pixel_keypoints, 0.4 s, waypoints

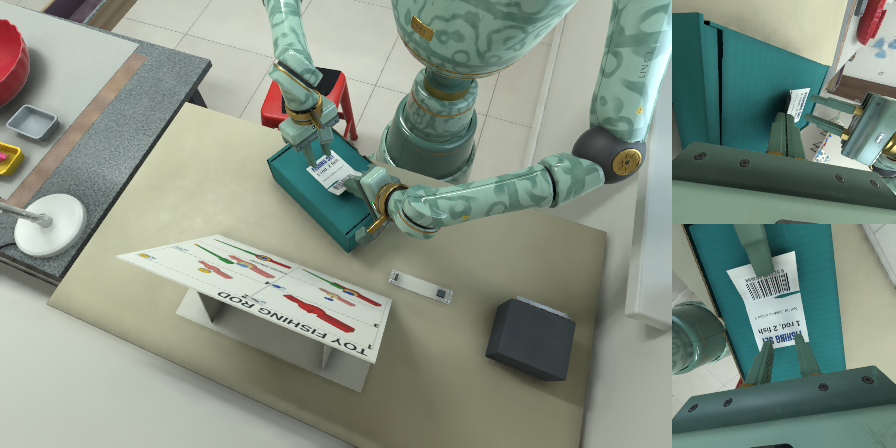R -37 -148 819, 16 51 85, -74 63 -24, 30. L 31 -80 788, -53 -29 79, -42 -72 -55, 0. Base. Camera 1581, -4 -40 -92

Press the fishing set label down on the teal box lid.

R471342514492392512475412512 L550462501512435500517449504 B500500500
